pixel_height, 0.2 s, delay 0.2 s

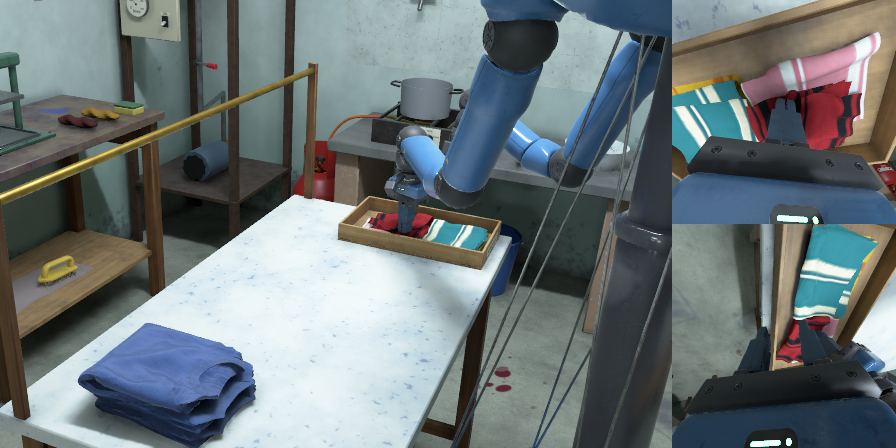R 325 653 1798, -20 95 -22, -9 -24 -97, 41. L 207 729 1711, 1 100 2, -70 -1 72, 2. Base. Camera 759, 2 39 92, 100 -5 0

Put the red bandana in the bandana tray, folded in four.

R449187106 L406224036499496499498 B500500500
